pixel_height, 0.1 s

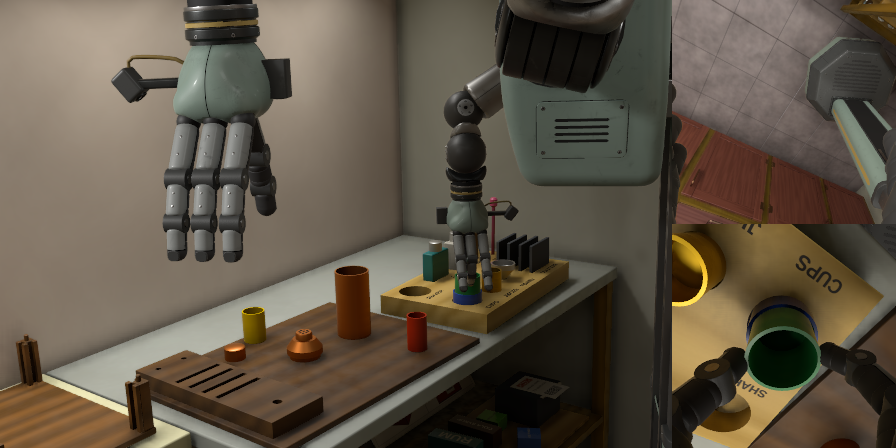R 229 502 1602, 0 100 -2, 3 -2 -100, 43, tips 0 -32 145, 23 88 141, 0 29 147, -23 88 141. L -92 167 717, 0 100 0, 24 0 97, 126, tips 0 76 145, 23 -74 147, 0 -74 147, -23 -74 147. Base. Camera 599, -1 24 97, 100 5 0

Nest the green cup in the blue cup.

R467275092500500500485t500511498i500501499m500483496r500502499 L237217432 B500500500
